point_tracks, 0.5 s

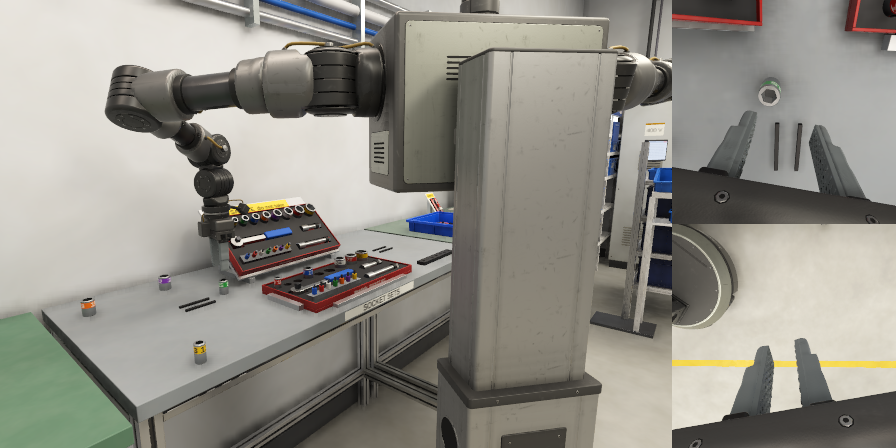R 613 -34 1168, 2 98 18, 49 -17 86, 21. L -299 102 1039, 2 98 18, 60 14 -79, 49. Base. Camera 1255, -2 -98 -18
0: (549.7, 169.8, 1.146)
1: (546.1, 212.4, 1.151)
2: (546.6, 210.4, 1.186)
10: (215.8, 216.6, 1.018)
11: (224.2, 265.3, 1.012)
12: (214.4, 259.6, 1.067)
base: (0.000, 0.000, 0.000)

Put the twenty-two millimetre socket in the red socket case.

0: (549.5, 169.9, 1.147)
1: (546.0, 212.5, 1.152)
2: (546.5, 210.5, 1.186)
10: (175.4, 214.8, 1.054)
11: (182.7, 261.9, 1.049)
12: (176.5, 256.3, 1.105)
